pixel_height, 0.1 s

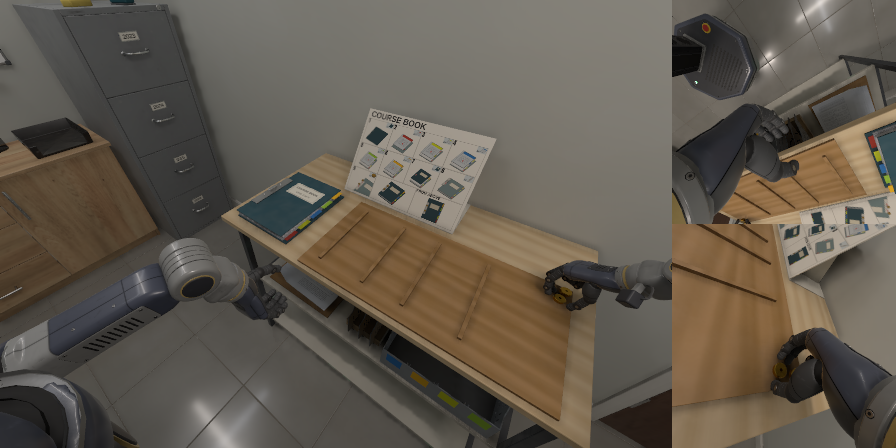R 549 572 374, 1 100 0, -39 0 92, 34, tips 15 22 125, 24 71 125, 6 71 125, -10 40 66, -21 39 60. L -136 494 362, 49 43 76, 17 -90 40, 47, tips 15 -16 124, 21 -78 125, 4 -78 125, -13 -78 122, -28 -80 109. Base. Camera 596, 0 66 75, 100 0 0

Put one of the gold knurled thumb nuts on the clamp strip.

R560296024500500500498t500503500i500500500m500499500r500500500l501500500 L274281102500500500499t500500500i500500500m500500500r500500500l500500500 B500500500
